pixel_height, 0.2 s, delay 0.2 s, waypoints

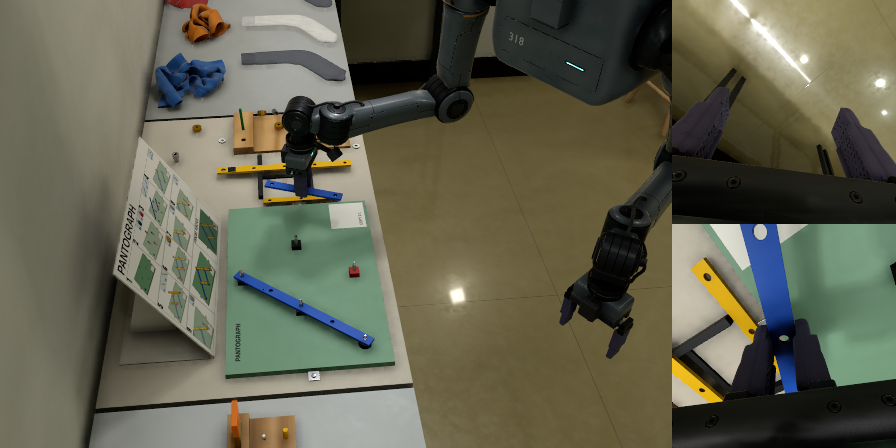R -84 1136 1374, 0 100 0, -27 0 -96, 21. L 472 1092 888, 0 100 0, 65 0 -76, 94. Base. Camera 1220, 0 67 74, 100 0 0

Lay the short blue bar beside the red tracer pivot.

R308201083500510500479 L589332128 B500499500
